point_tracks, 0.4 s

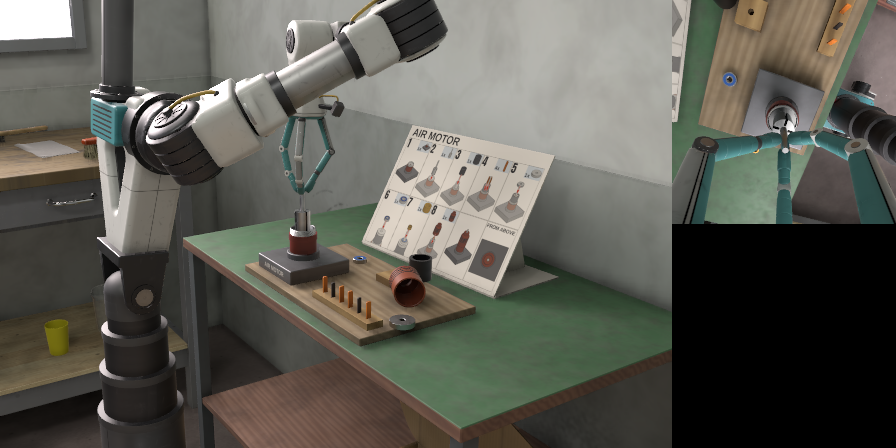R -67 -75 1637, -5 96 29, -93 7 -36, 9, tips 0 -10 199, 9 6 200, -10 6 200. Camera 1424, 0 -96 -30
0: (303.8, 127.7, 1.603)
1: (308.4, 185.9, 1.643)
2: (295.0, 186.6, 1.632)
3: (0.000, -0.010, 0.199)
4: (0.009, 0.006, 0.200)
5: (-0.010, 0.006, 0.200)

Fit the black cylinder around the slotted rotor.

0: (314.3, 112.5, 1.587)
1: (328.2, 170.7, 1.633)
2: (301.3, 173.3, 1.612)
3: (0.000, -0.028, 0.199)
4: (0.024, 0.014, 0.200)
5: (-0.024, 0.014, 0.199)
